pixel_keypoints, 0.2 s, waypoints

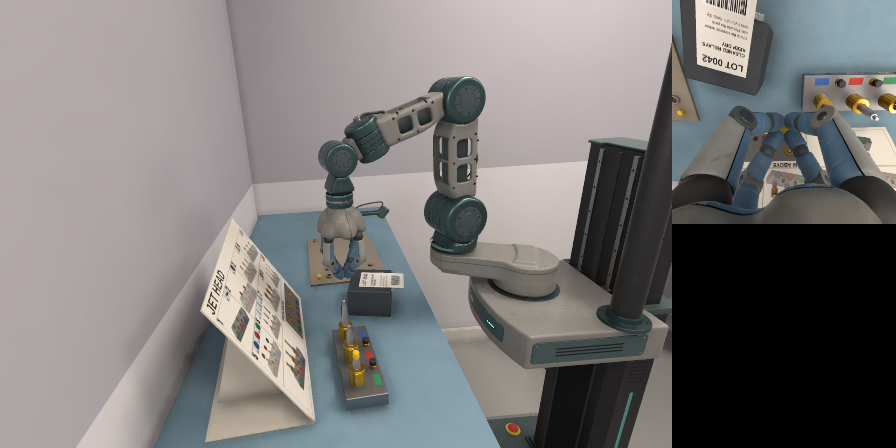R 17 107 863, 6 93 36, -62 31 -72, 7, tips 0 -12 157, 13 0 157, 0 13 157, -13 0 157. Base. Camera 568, -6 -93 -35

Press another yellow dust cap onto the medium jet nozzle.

R503510433509583435503588439t500510494i485500491m500484491r514500492
